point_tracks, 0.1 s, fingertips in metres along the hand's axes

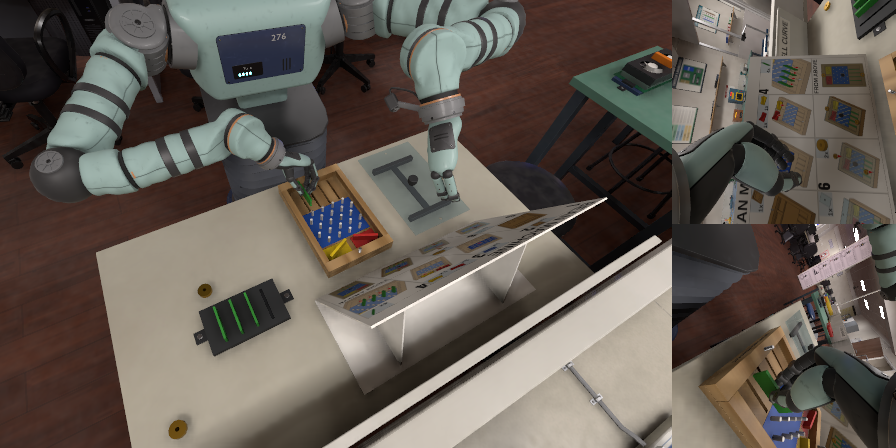R -73 -78 774, 14 76 64, 87 -40 29, 0, tips 13 34 105, 18 46 105, 4 46 105. L 187 -59 566, 43 55 71, 14 -82 55, 14, tips 12 -26 105, 18 -52 105, 4 -52 105. Base. Camera 653, 4 -56 -83
0: (291.0, 140.5, 0.698)
1: (298.7, 190.4, 0.772)
2: (306.6, 187.1, 0.777)
3 thumb: (0.013, 0.034, 0.105)
4 index: (0.018, 0.046, 0.105)
5 middle: (0.004, 0.046, 0.105)
10: (431.8, 133.7, 0.480)
11: (447.8, 179.8, 0.575)
12: (448.6, 195.3, 0.556)
13 thumb: (0.012, -0.026, 0.105)
14 index: (0.018, -0.052, 0.105)
15 middle: (0.004, -0.052, 0.105)
base: (0.000, 0.000, 0.000)

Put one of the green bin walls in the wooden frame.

0: (291.0, 142.9, 0.705)
1: (298.9, 192.4, 0.778)
2: (306.7, 189.1, 0.784)
3 thumb: (0.014, 0.045, 0.100)
4 index: (0.017, 0.039, 0.102)
5 middle: (0.004, 0.042, 0.103)
10: (431.8, 133.7, 0.480)
11: (447.8, 179.8, 0.575)
12: (448.6, 195.2, 0.557)
